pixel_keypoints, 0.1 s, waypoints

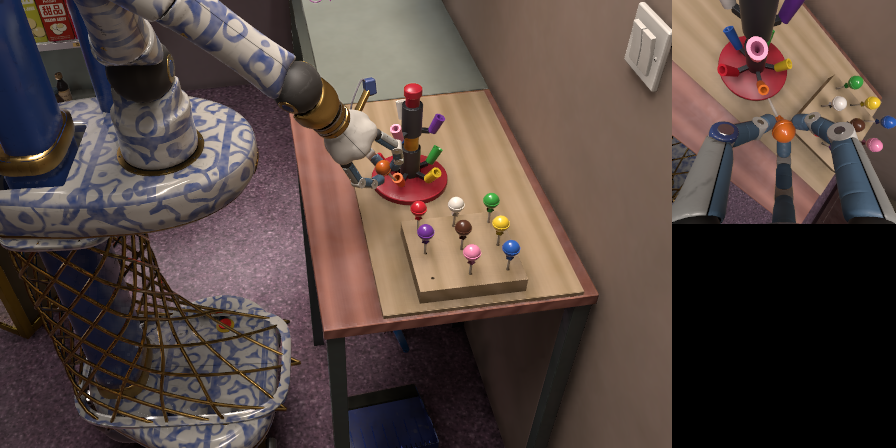R 79 -96 1226, 54 40 74, 43 62 -65, 22, tips 0 -19 147, 17 9 147, -16 9 146. Base. Camera 916, -4 -73 -69

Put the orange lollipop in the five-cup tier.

R510358504543404500551418507t500507498i492494496m507496497 B500500500
